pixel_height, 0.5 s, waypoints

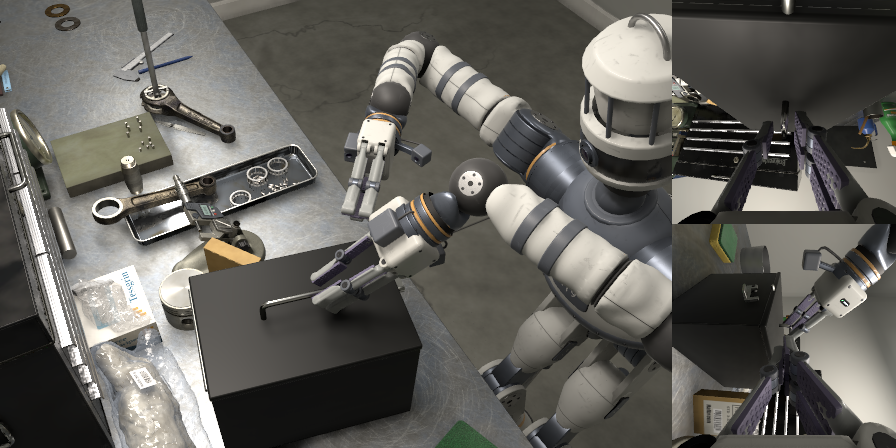R 31 724 684, -25 9 -97, -2 -100 -9, 0. L -11 713 535, -77 62 -17, 27 7 -96, 27. Camera 929, 0 74 67, 100 0 0

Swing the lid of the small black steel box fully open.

R357208205500499500501 L325288212500499500473
